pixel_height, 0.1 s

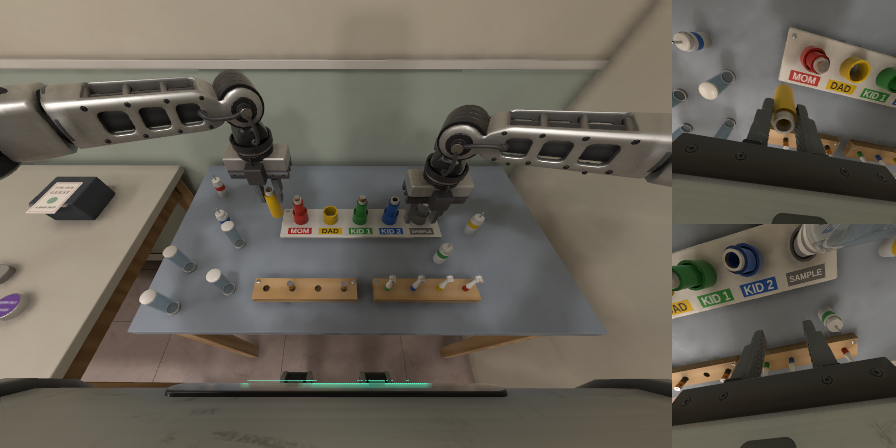R 190 401 305, 1 100 1, 100 -1 -1, 46. L -144 371 342, 0 100 0, 100 0 0, 26. Base. Head 0 54. Camera 534, 0 81 58, 100 0 0

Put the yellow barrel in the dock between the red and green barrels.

R438224127499500501501 L294195154500500500492 B500500500
